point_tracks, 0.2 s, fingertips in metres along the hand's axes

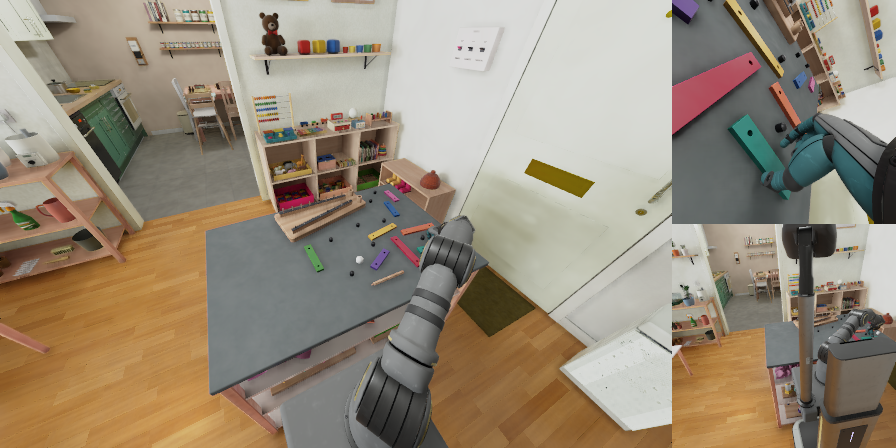R 396 79 906, 25 69 68, -27 -63 73, 26, tips 13 12 105, 13 66 105, 5 36 62. Base. Head -25 41. Camera 677, 0 -76 -65
0: (434.5, 222.0, 0.824)
1: (436.4, 246.6, 0.889)
2: (429.6, 238.7, 0.923)
3 thumb: (0.013, 0.012, 0.105)
4 index: (0.013, 0.066, 0.105)
5 middle: (0.005, 0.036, 0.062)
base: (0.000, 0.000, 0.000)
head: (-0.439, 0.708)

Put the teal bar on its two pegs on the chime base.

0: (434.0, 223.5, 0.829)
1: (435.9, 247.9, 0.894)
2: (429.3, 240.0, 0.927)
4 index: (0.013, 0.067, 0.105)
